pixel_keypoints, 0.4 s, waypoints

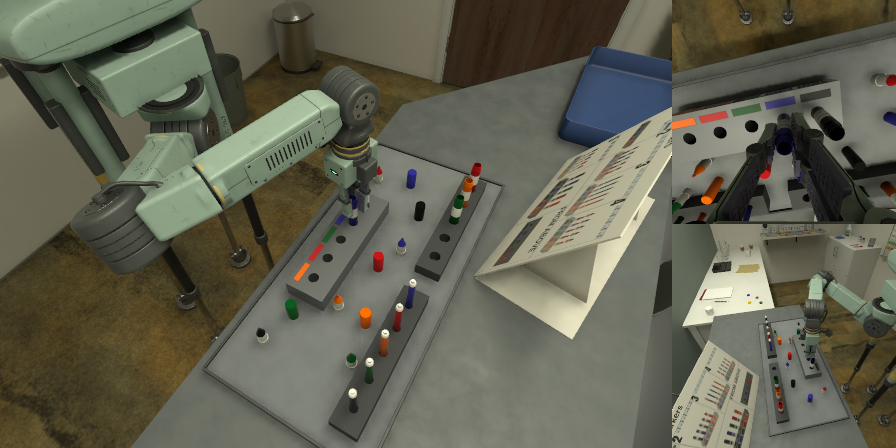R 32 -37 804, 5 62 78, 68 -59 42, 16. Base. Camera 707, -5 -62 -78

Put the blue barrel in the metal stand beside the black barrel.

R514407509506485504524463512 B500500500
